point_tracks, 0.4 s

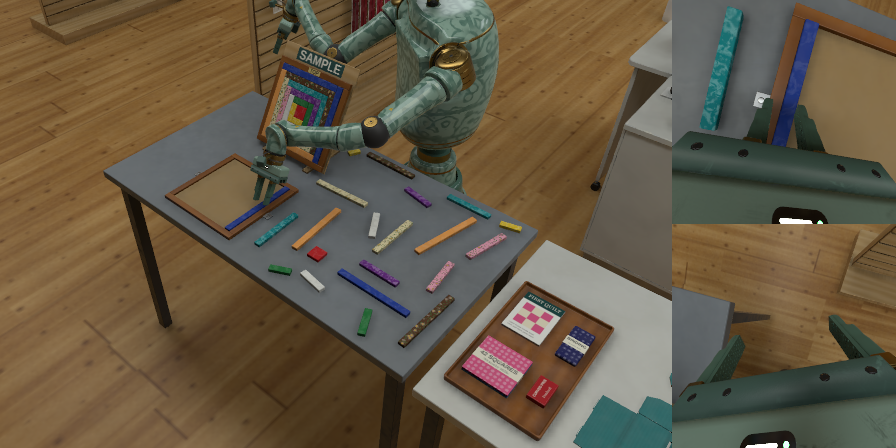R -219 -716 2520, -36 61 71, 24 -67 70, 110. L -230 -78 1969, -30 91 29, -80 -41 44, 29. Base. Camera 1313, 0 -74 -67
0: (289.1, 17.0, 2.436)
1: (274.7, 50.3, 2.475)
2: (284.4, 34.7, 2.566)
10: (271.2, 161.6, 1.933)
11: (254.8, 194.8, 1.980)
12: (266.7, 201.0, 1.958)
base: (0.000, 0.000, 0.000)

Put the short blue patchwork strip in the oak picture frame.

0: (289.1, 17.0, 2.436)
1: (274.8, 50.3, 2.475)
2: (284.5, 34.7, 2.566)
10: (274.0, 157.8, 1.906)
11: (263.6, 196.0, 1.941)
12: (282.5, 197.4, 1.937)
base: (0.000, 0.000, -0.001)
